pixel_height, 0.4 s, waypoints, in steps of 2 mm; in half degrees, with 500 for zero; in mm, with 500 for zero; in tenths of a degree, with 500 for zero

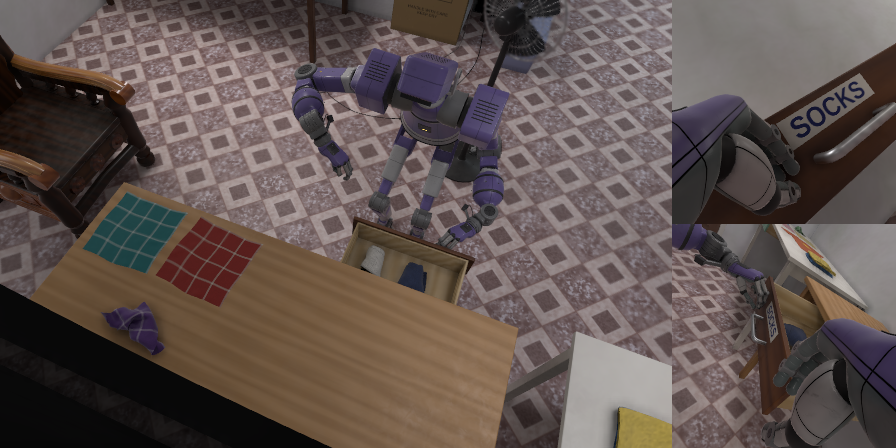R 39 1321 1019, 12 99 -12, 69 -17 -70, 36, tips 15 21 124, 24 72 125, 6 72 125, -10 40 66. L 409 1475 787, -60 67 -44, 54 74 40, 6, tips 15 -36 124, 24 -57 125, 6 -57 125, -10 -40 66. Base. Camera 2184, 1 86 52, 100 -1 0

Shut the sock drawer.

R341172432t500499500i500500500m500500500r500500500 L438249354500500500499t500500500i501500500m500501500r500500500 B500500500
